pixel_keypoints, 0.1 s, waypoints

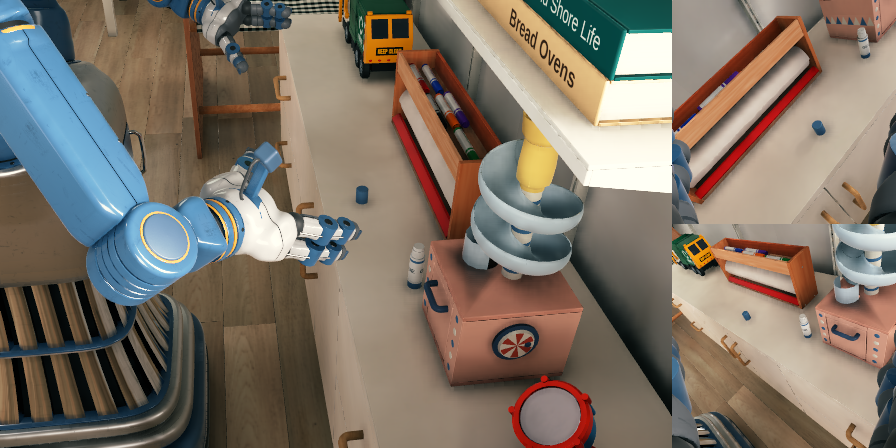R -48 -25 764, 53 -23 82, 72 64 -28, 115, tips 0 -72 116, 15 70 117, -15 70 117. L -142 -348 1313, 85 50 -17, -52 75 -40, 115, tips 0 72 116, 15 -70 117, -15 -70 117. Camera 805, 3 -81 -59

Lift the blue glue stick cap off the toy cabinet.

R388507519422418514498522519t500511500i500488500m500488500 L375187501409261503445199499t500488500i500512500m500512500
